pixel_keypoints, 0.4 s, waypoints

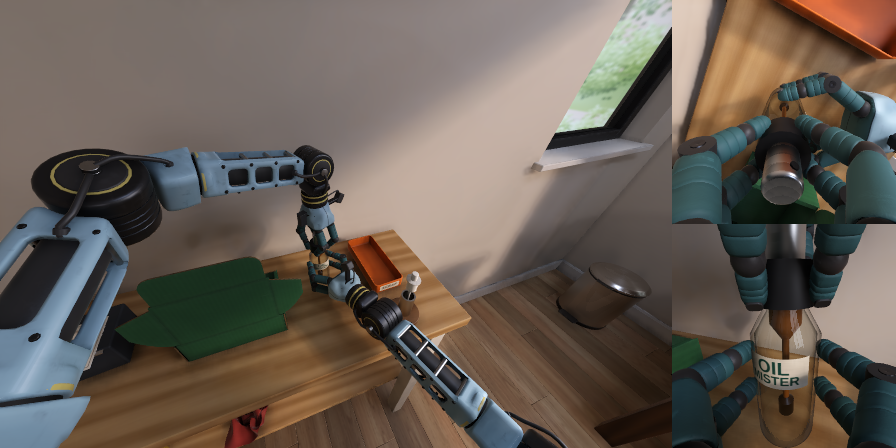R -45 113 627, -65 -41 63, 75 -40 52, 46, tips 19 -29 130, 19 33 131, -19 33 131, -19 -29 130. L -47 56 588, 0 79 61, 71 42 -56, 18, tips 20 16 129, 19 -18 130, -19 -17 130, -19 16 130. Base. Camera 536, 0 -80 -61

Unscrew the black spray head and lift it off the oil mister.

R513597500477566507490552494t500532487i500451476m500452476r500545477 L479471498485527522476530475t499474486i500542471m500541472r500460471 B500500500
